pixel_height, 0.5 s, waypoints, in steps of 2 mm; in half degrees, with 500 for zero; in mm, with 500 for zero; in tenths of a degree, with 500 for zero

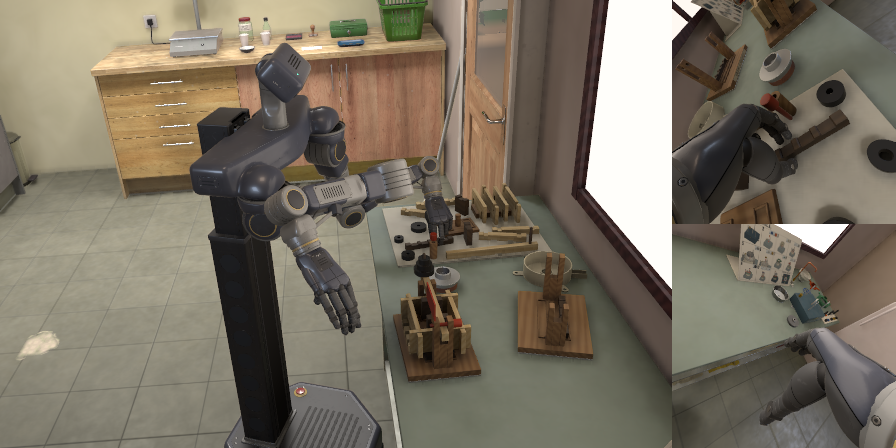R -53 789 1089, 0 100 0, 64 0 -77, 96, tips 15 -12 123, 21 106 124, 4 106 125, -13 107 122, -28 104 102. L 250 1096 1881, 0 100 0, -20 0 98, 29, tips 15 -25 124, 24 -69 126, 6 -69 125, -10 -41 66, -21 -39 59. Base. Camera 1908, -3 48 88, 100 7 0

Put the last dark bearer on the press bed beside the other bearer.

R335310559 L433239404500500500490t500494500i500506500m500505500r500500500l500500500 B500500500
